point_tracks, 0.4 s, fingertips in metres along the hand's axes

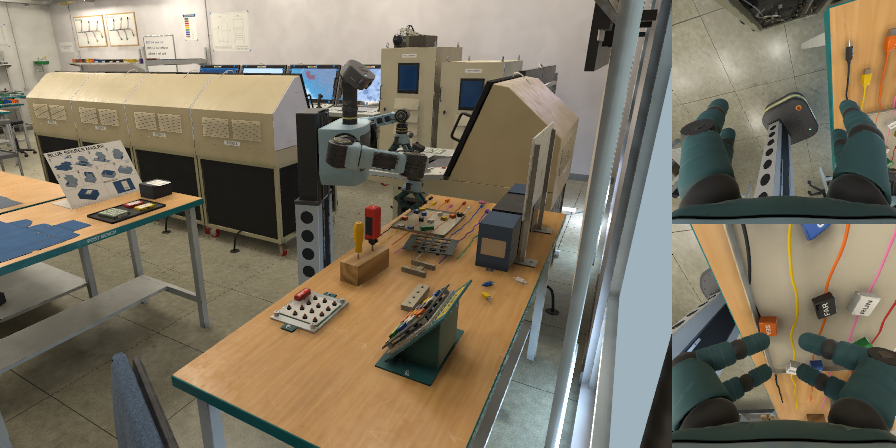R 322 -59 2024, -12 98 17, 81 20 -56, 24, tips 19 -20 109, 19 20 109, -19 20 109, -19 -20 109. L 328 -326 2330, 1 94 35, 70 24 -67, 112, tips 19 66 131, 19 -66 131, -19 -66 131, -19 66 131. Base. Camera 703, -1 -94 -35
0: (412.1, 182.6, 2.003)
1: (403.7, 208.7, 2.036)
2: (412.6, 210.5, 2.011)
3 thumb: (0.019, -0.020, 0.109)
4 index: (0.019, 0.020, 0.109)
5 middle: (-0.019, 0.020, 0.109)
6 ring: (-0.019, -0.020, 0.109)
10: (400.6, 134.8, 2.288)
11: (410.2, 160.6, 2.286)
12: (389.6, 156.7, 2.374)
13 thumb: (0.019, 0.066, 0.131)
14 index: (0.019, -0.066, 0.131)
15 middle: (-0.019, -0.066, 0.131)
16 ring: (-0.019, 0.066, 0.131)
base: (0.000, 0.000, 0.000)

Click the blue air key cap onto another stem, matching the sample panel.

0: (411.7, 182.6, 2.011)
1: (403.4, 208.7, 2.044)
2: (412.4, 210.5, 2.020)
3 thumb: (0.019, -0.019, 0.109)
5 middle: (-0.019, 0.020, 0.110)
6 ring: (-0.019, -0.020, 0.110)
10: (400.6, 134.8, 2.287)
11: (410.3, 160.5, 2.284)
12: (389.6, 156.7, 2.373)
